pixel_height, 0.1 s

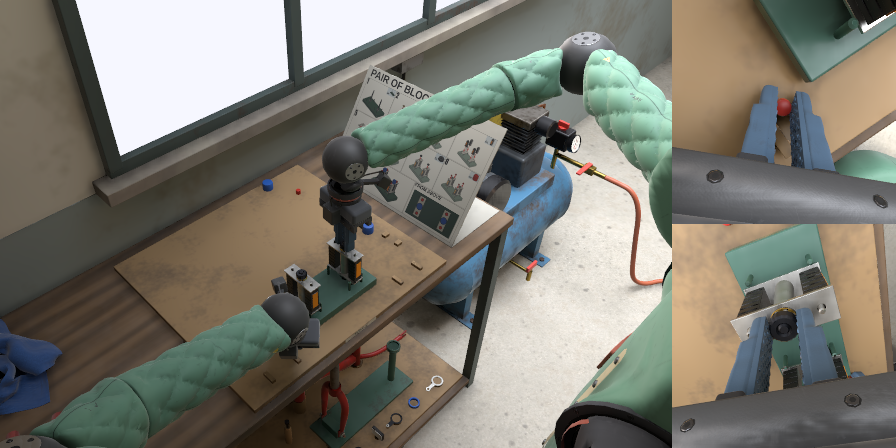R 9 908 965, -1 100 0, 61 0 -79, 20. L -94 1021 791, 1 89 45, 100 0 -3, 12. Camera 1050, -1 66 75, 100 1 0

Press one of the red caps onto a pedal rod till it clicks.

R344241142500500500480 L293342029500500500488
